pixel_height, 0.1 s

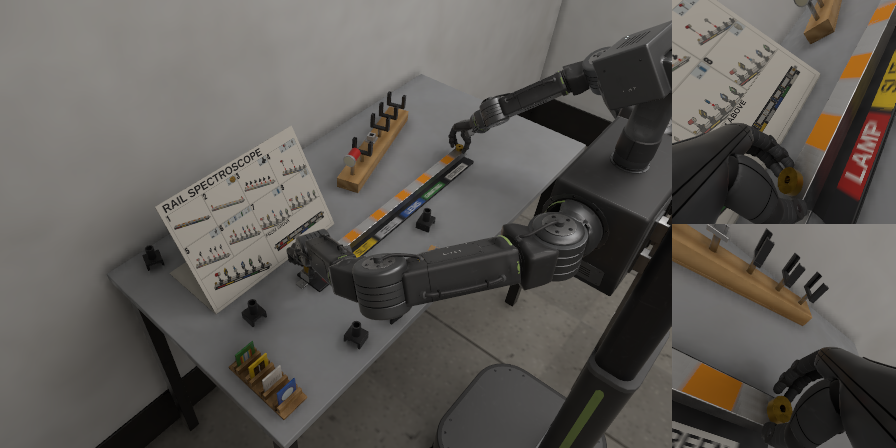R 378 1066 1404, 1 100 -1, -53 1 85, 28, tips 12 19 104, 20 60 106, 5 60 105, -8 35 48, -18 34 44. L -76 1069 913, -1 100 -2, 37 -1 -93, 30, tips 12 -18 105, 20 -61 105, 5 -61 105, -8 -34 52, -18 -34 47. Base. Camera 1113, 0 71 71, 100 1 0

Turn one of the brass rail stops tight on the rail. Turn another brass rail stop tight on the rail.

R458146046499456501501t500500500i500500500m500501500r500500504l501498503 L308266046501461500499t500500500i500500500m500501500r500500502l501501502 B500500500
